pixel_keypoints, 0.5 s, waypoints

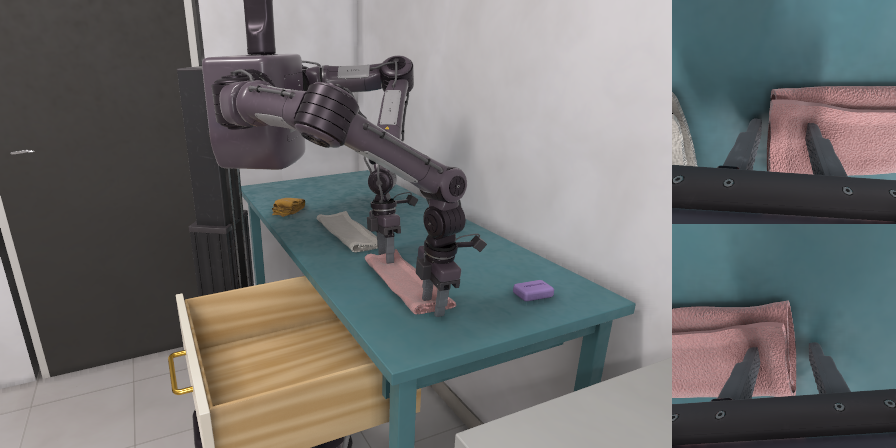R 217 176 1086, -1 89 46, 29 44 -85, 50. L 137 88 1331, 7 97 22, 28 19 -94, 45. Base. Camera 1383, -3 -94 -35

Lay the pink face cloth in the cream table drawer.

R598543513590607494594615532 L549485489552551503549548476 B500500500
